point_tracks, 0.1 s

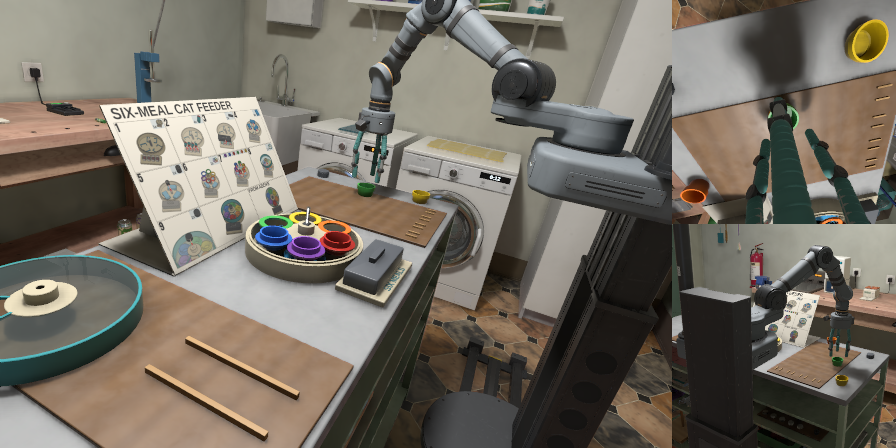R 102 -156 1256, -13 91 39, 99 7 15, 72. Base. Camera 409, 13 -91 -39
0: (373.6, 135.6, 1.209)
1: (353.1, 172.2, 1.249)
2: (381.5, 174.9, 1.263)
base: (0.000, 0.000, 0.000)

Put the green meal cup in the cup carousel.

0: (373.7, 135.6, 1.209)
1: (353.1, 172.1, 1.249)
2: (381.5, 174.9, 1.262)
